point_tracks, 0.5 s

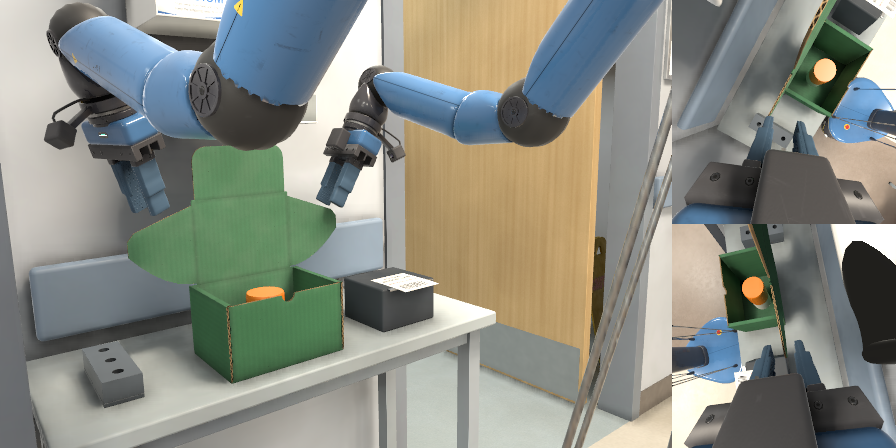R -8 -47 970, -38 91 -14, -58 -12 81, 30. L -258 -30 756, 19 87 45, 82 11 -56, 30. Base. Camera 333, -3 -99 -16
0: (356.3, 136.0, 0.987)
1: (338.9, 197.6, 0.950)
2: (322.6, 195.3, 0.990)
10: (115.0, 117.9, 0.702)
11: (158.9, 203.1, 0.742)
12: (136.0, 200.0, 0.770)
base: (0.000, 0.000, 0.000)

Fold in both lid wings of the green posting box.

0: (356.4, 136.1, 0.988)
1: (339.0, 197.6, 0.951)
2: (322.7, 195.4, 0.991)
10: (94.1, 134.3, 0.733)
11: (141.0, 215.0, 0.757)
12: (130.7, 211.3, 0.798)
